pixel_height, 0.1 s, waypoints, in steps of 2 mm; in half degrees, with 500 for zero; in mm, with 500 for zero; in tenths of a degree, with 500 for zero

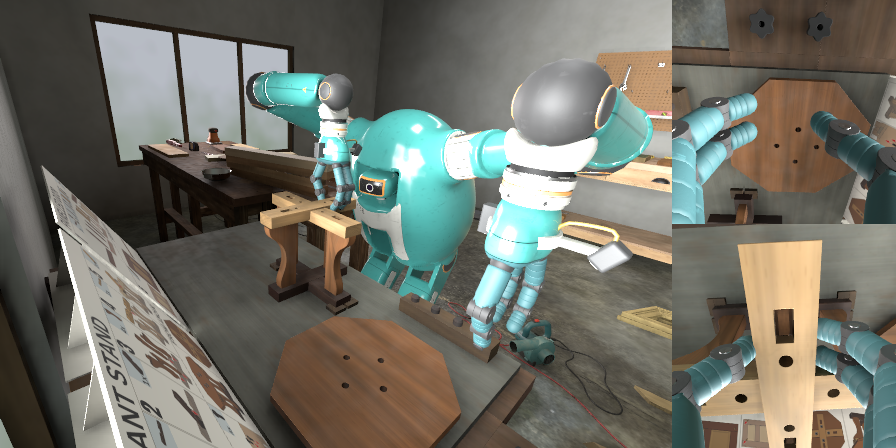R -3 231 734, -1 100 -5, 67 -3 -75, 37, tips 0 -27 144, 12 28 146, -12 28 146. L 192 232 307, -1 100 0, -75 -1 -66, 39, tips 0 28 145, 12 -28 147, -12 -28 146. Base. Camera 1248, 2 36 93, 100 -5 0

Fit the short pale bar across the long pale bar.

R328202506501500501486t500532486i500473491m500472490 L494324508501500500499t500500499i500500500m500500500 B500499500
